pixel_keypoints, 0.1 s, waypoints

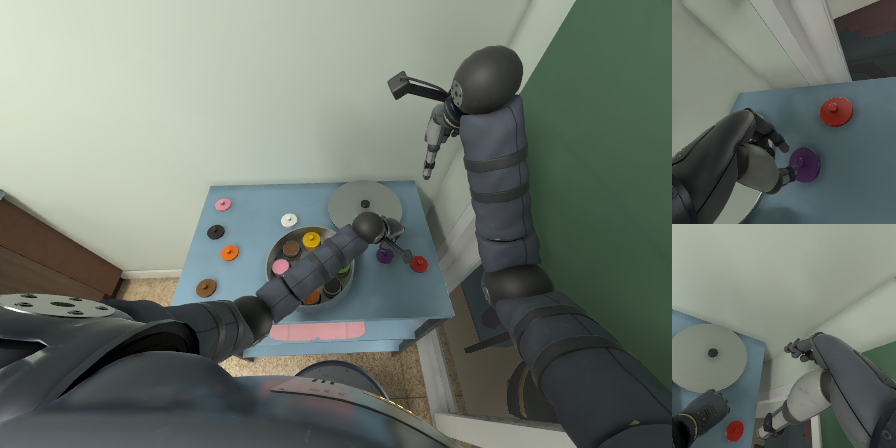R 193 -145 523, 0 57 82, 27 -79 55, 96, tips 15 -12 123, 21 106 124, 4 106 125, -13 107 122, -28 104 102. L 156 68 758, 0 57 82, -71 58 -40, 9, tips 15 -29 124, 15 -64 125, 6 -43 75, -10 -40 66, -21 -39 60. Base. Camera 719, 0 -57 -82

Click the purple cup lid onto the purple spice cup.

R613310501 L558498501547538499555527503t500500500i500499500m500500500r500500501l500500501 B500500500
